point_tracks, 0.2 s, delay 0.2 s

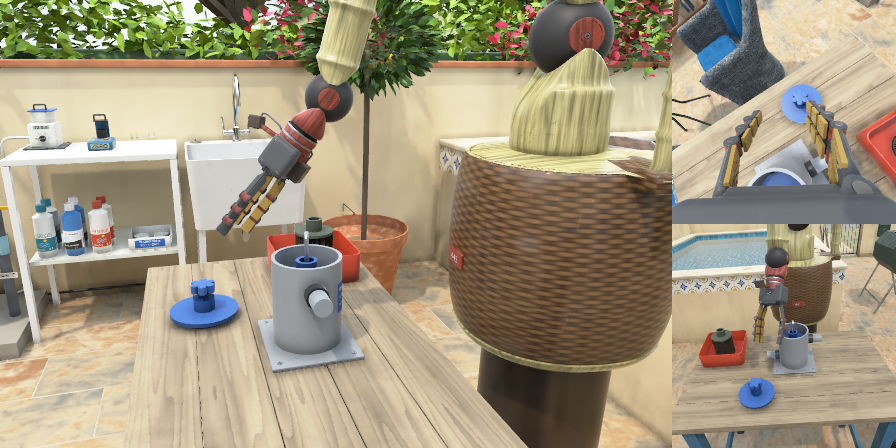R -181 -4 953, -61 76 23, 22 -13 97, 72. Camera 1291, 0 -95 -30
0: (273.9, 169.1, 0.925)
1: (224.7, 224.0, 0.908)
2: (245.0, 217.7, 0.998)

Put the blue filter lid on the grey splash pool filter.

0: (232.3, 186.5, 0.959)
1: (196.0, 247.6, 0.951)
2: (221.2, 237.4, 1.038)
